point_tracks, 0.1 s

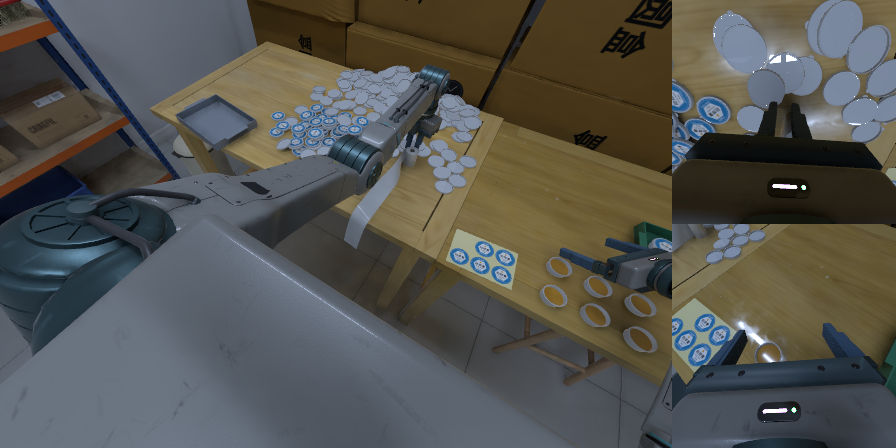R 585 56 583, -14 -30 94, 98 -18 9, 110. L 251 -256 835, 1 54 84, 72 58 -38, 19. Camera 602, 0 -54 -84
0: (659.3, 273.1, 0.470)
1: (563.6, 253.0, 0.578)
2: (613.8, 242.1, 0.589)
10: (421.6, 112.4, 0.734)
11: (416.3, 148.2, 0.828)
12: (406.4, 142.6, 0.842)

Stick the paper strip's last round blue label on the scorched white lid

0: (659.3, 273.1, 0.470)
1: (563.6, 253.1, 0.578)
2: (613.9, 242.1, 0.589)
10: (420.0, 113.6, 0.732)
11: (414.8, 149.4, 0.825)
12: (404.9, 143.8, 0.840)
